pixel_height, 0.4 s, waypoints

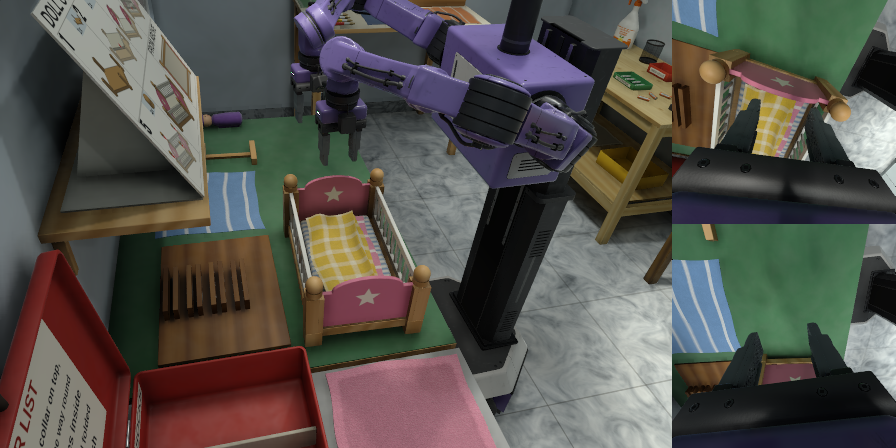R -27 582 1122, 0 100 0, 94 0 34, 55. L 37 581 940, 1 100 0, 94 -1 33, 55. Base. Camera 793, 3 63 77, 100 -5 0

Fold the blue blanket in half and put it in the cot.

R311114211 L337155212 B558498465
